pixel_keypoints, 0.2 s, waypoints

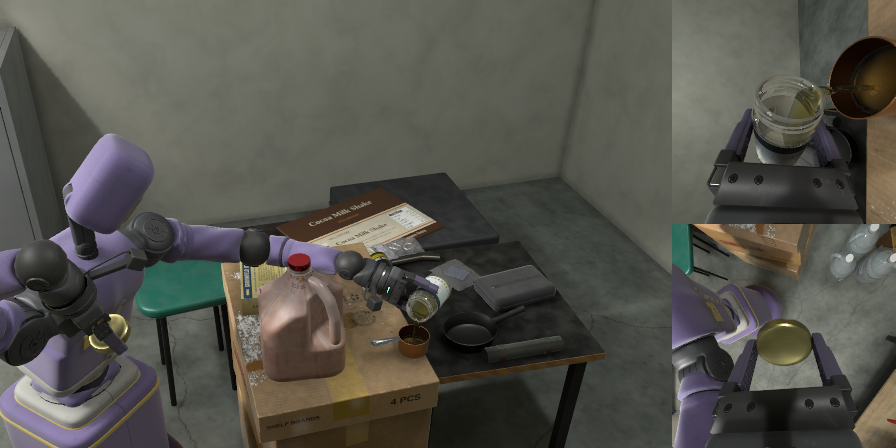R -336 158 1034, 22 60 77, 63 52 -58, 61. L 192 162 1483, 90 41 -12, -27 77 59, 63. Camera 1622, 1 -84 -53

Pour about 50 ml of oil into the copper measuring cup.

R231595500262637497284681503 L538577500583630498595593502
